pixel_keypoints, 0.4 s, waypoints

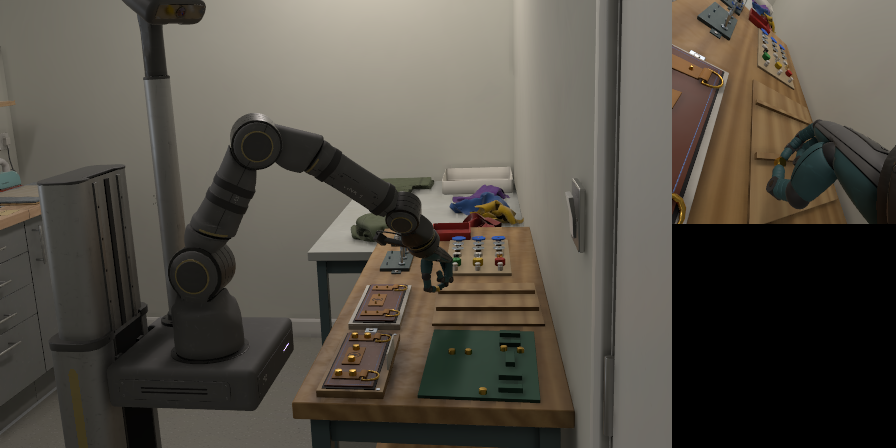R 210 140 1581, 6 97 22, 74 -19 64, 3, tips 15 27 90, 15 49 91, 5 37 57. Base. Camera 546, -6 -97 -22

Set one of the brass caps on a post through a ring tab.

R559499573561580572562577572t500502499i501498499m500500500 B500500500
